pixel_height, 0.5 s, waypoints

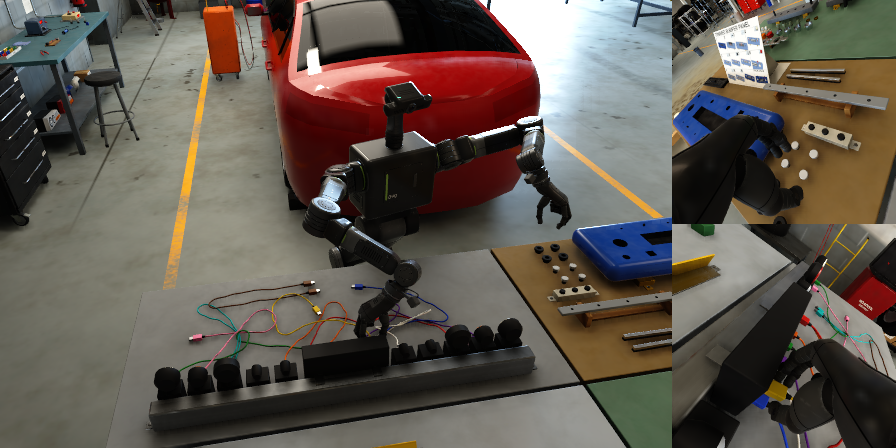R 71 1092 1058, 0 99 -14, -98 -3 -21, 24, tips 15 28 124, 24 66 126, 6 67 126, -10 40 66, -22 40 59. L 691 971 1458, -6 99 -12, -89 0 45, 44, tips 15 -17 125, 23 -76 126, 7 -76 125, -10 -40 66, -21 -39 59. Base. Camera 1191, -2 55 84, 100 3 0

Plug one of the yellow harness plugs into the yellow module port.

R371330099500506498500t500500500m500500500r500500500l501499501 L549221220500500500501t500501500i500500500m500500500r500500500l500500500 B500500500
